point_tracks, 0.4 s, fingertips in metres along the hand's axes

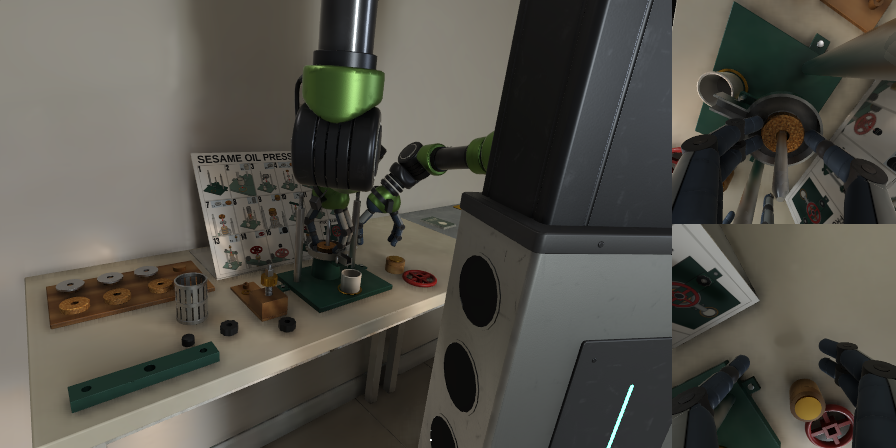R 111 42 1066, -11 89 44, 96 -1 27, 76, tips 0 -47 146, 12 46 147, -12 46 147. L -21 43 918, -7 94 32, -86 -22 45, 44, tips 0 31 146, 12 -31 147, -12 -30 147. Base. Camera 1242, 8 -95 -31
0: (383.2, 197.8, 1.013)
1: (359.3, 238.7, 1.053)
2: (392.0, 237.9, 1.079)
3 thumb: (0.000, -0.047, 0.146)
4 index: (0.012, 0.046, 0.147)
5 middle: (-0.012, 0.046, 0.147)
10: (329.5, 192.0, 0.879)
11: (314.5, 238.2, 0.933)
12: (337.8, 244.9, 0.904)
13 thumb: (0.000, 0.031, 0.146)
14 index: (0.012, -0.031, 0.147)
15 middle: (-0.012, -0.030, 0.147)
base: (0.000, 0.000, 0.000)

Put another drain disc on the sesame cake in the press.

0: (383.3, 197.8, 1.013)
1: (359.2, 238.7, 1.053)
2: (392.1, 237.9, 1.079)
4 index: (0.012, 0.047, 0.147)
5 middle: (-0.012, 0.047, 0.147)
10: (331.2, 166.9, 0.855)
11: (314.4, 215.9, 0.908)
12: (341.0, 222.3, 0.877)
13 thumb: (0.000, 0.035, 0.146)
14 index: (0.012, -0.033, 0.147)
15 middle: (-0.012, -0.033, 0.147)
